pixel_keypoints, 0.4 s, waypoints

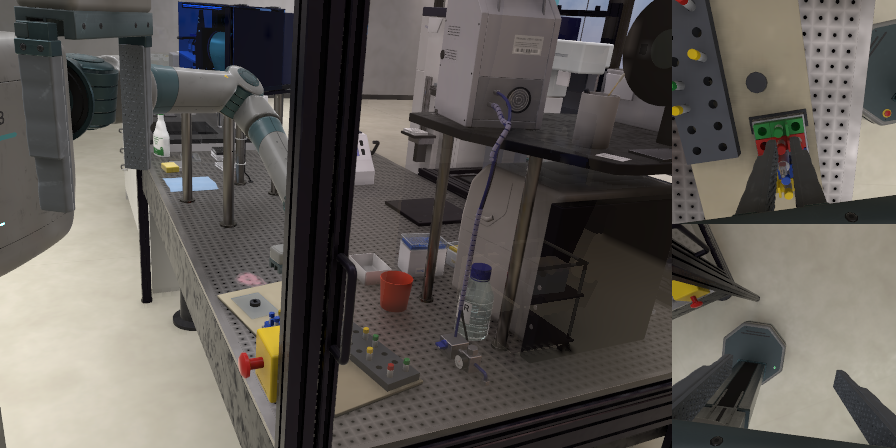R -209 -45 521, -7 94 34, -14 33 -94, 128. L -85 199 1303, -6 94 34, -83 14 -54, 16. Base. Camera 1597, 7 -94 -34

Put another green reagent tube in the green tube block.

R260215500306398500221460500 L543582511530657509546651512 B500500500
